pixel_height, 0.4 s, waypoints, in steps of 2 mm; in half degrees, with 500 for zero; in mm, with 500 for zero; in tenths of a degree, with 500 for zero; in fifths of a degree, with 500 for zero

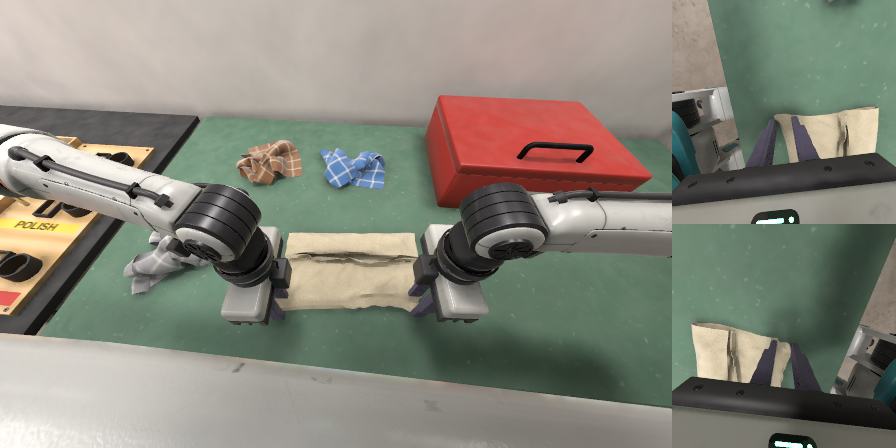R 155 449 140, -3 100 0, -3 0 -100, 27. L -107 449 135, 3 100 -1, 3 1 100, 29. Base. Head 6 54. Camera 1268, 0 81 58, 100 0 0

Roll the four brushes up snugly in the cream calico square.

R417301409500500500499 L278304409500500500497 B500500500
